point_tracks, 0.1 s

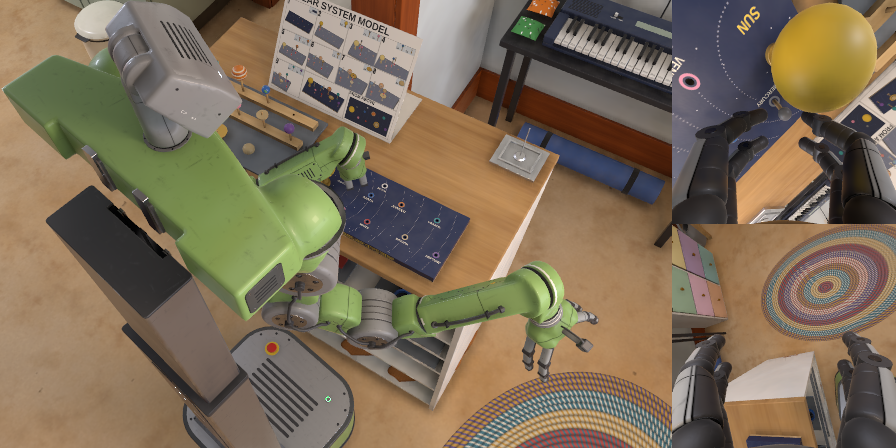R 437 230 1229, 45 49 75, -67 74 -8, 126, tips 18 -74 147, 18 74 147, -18 74 147, -18 -74 147. L 45 -142 1644, 10 10 99, -24 -96 12, 37, tips 18 26 146, 18 -26 147, -18 -27 147, -18 26 147. Base. Camera 2260, -3 -52 -85
0: (547.9, 318.3, 1.139)
1: (584.1, 313.5, 1.235)
2: (535.5, 370.0, 1.223)
3: (0.018, -0.074, 0.147)
4: (0.018, 0.074, 0.147)
5: (-0.018, 0.074, 0.147)
6: (-0.018, -0.074, 0.147)
10: (348.8, 159.0, 1.525)
11: (349.5, 157.9, 1.648)
12: (354.9, 178.7, 1.641)
13: (0.018, 0.026, 0.146)
14: (0.018, -0.026, 0.147)
15: (-0.018, -0.027, 0.147)
16: (-0.018, 0.026, 0.147)
base: (0.000, 0.000, 0.000)

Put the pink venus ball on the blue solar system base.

0: (547.8, 318.3, 1.139)
1: (584.1, 313.6, 1.235)
2: (535.5, 370.0, 1.223)
10: (349.0, 152.1, 1.511)
11: (349.7, 151.4, 1.633)
12: (355.4, 172.3, 1.626)
13: (0.018, 0.027, 0.147)
